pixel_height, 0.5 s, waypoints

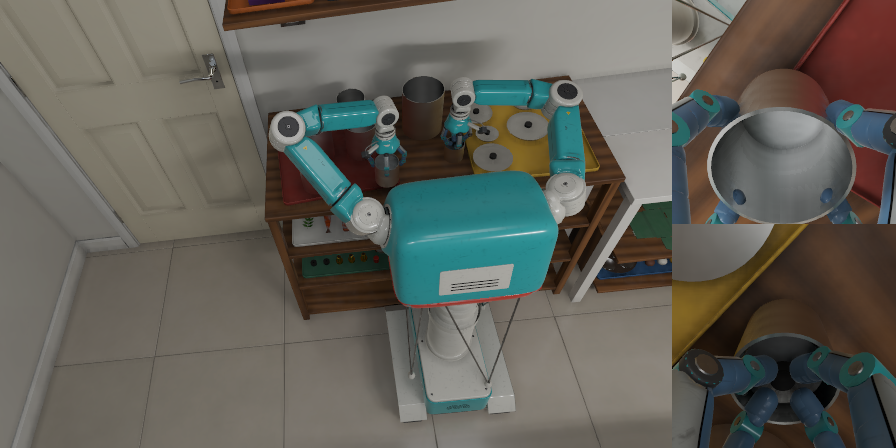R 275 1199 1194, -2 100 3, -100 -1 -6, 16, tips 0 -15 121, 14 0 121, 0 15 121, -15 0 121. L 38 1158 1083, 0 100 -1, -100 0 2, 71, tips 0 40 122, 42 0 123, 0 -44 123, -43 0 123. Base. Camera 1267, -9 80 59, 99 11 0

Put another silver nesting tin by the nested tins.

R455138083500500500508t500496502i504500502m500504502r496500502 L385162109500500500485t500467487i451498475m500550475r549498476 B500500500
